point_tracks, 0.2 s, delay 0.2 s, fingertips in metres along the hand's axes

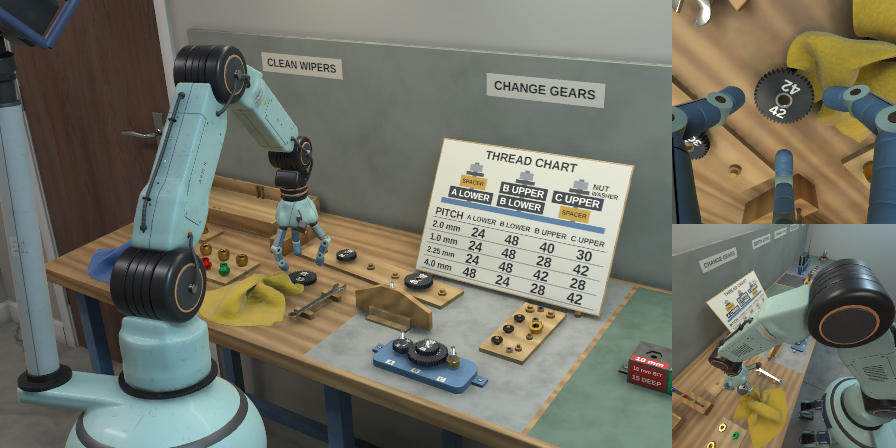R -80 77 1829, 7 91 40, -94 -7 33, 72, tips 0 -44 146, 38 22 146, -38 22 147. Base. Camera 863, -7 -91 -40
0: (294.8, 208.1, 1.781)
1: (318.6, 259.0, 1.814)
2: (280.8, 255.5, 1.844)
3 thumb: (0.000, -0.044, 0.146)
4 index: (0.038, 0.022, 0.146)
5 middle: (-0.038, 0.022, 0.147)
base: (0.000, 0.000, 0.000)

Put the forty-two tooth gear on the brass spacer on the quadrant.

0: (296.1, 211.4, 1.786)
1: (318.9, 262.5, 1.819)
2: (281.0, 258.4, 1.848)
